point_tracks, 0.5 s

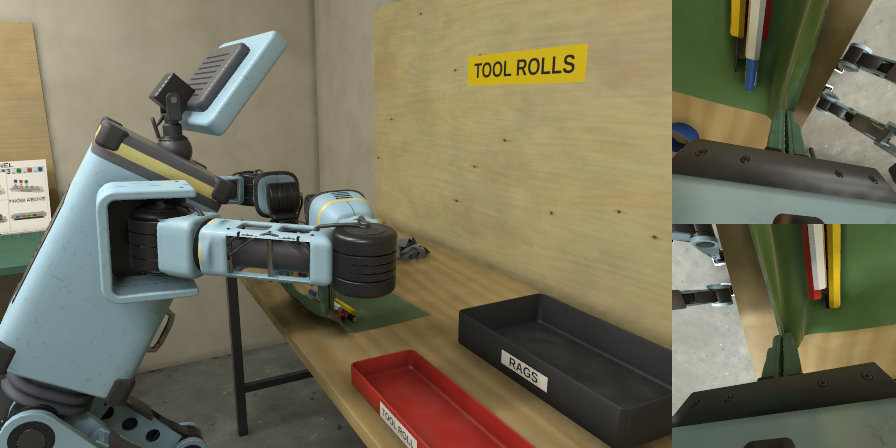R -18 174 1130, 2 97 25, 85 -15 50, 2. L -120 139 1310, 2 97 23, -86 14 -50, 2. Base. Camera 501, -2 -97 -24
0: (324.6, 251.1, 1.100)
1: (321.6, 306.8, 1.124)
2: (330.8, 304.4, 1.135)
10: (283.5, 232.2, 1.282)
11: (281.6, 280.7, 1.305)
12: (289.6, 279.0, 1.316)
base: (0.000, 0.000, 0.000)

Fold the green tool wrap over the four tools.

0: (340.7, 237.5, 1.115)
1: (336.2, 293.0, 1.138)
2: (346.3, 290.6, 1.150)
10: (296.9, 222.3, 1.296)
11: (294.5, 270.4, 1.319)
12: (301.7, 269.1, 1.329)
